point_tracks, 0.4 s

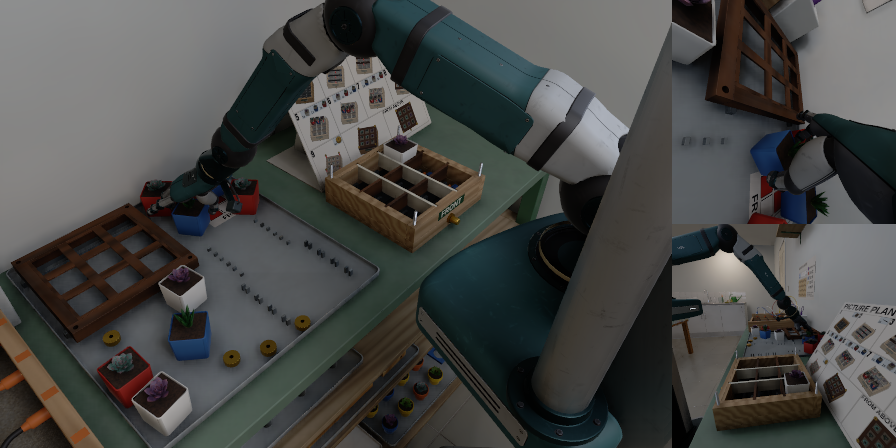R -269 -28 1077, 6 42 91, -100 3 6, 82, tips 15 29 124, 27 143 97, 4 109 125. Base. Camera 730, -1 -76 -65
0: (182.2, 179.8, 0.968)
1: (226.3, 208.2, 1.074)
2: (176.7, 209.6, 1.080)
3: (0.015, 0.029, 0.124)
4: (0.027, 0.143, 0.097)
5: (0.004, 0.109, 0.125)
base: (0.000, 0.000, 0.000)

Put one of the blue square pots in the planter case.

0: (182.2, 179.7, 0.968)
1: (220.2, 208.4, 1.074)
2: (182.7, 209.4, 1.079)
3: (0.016, 0.044, 0.122)
4: (0.027, 0.144, 0.097)
5: (0.004, 0.103, 0.125)
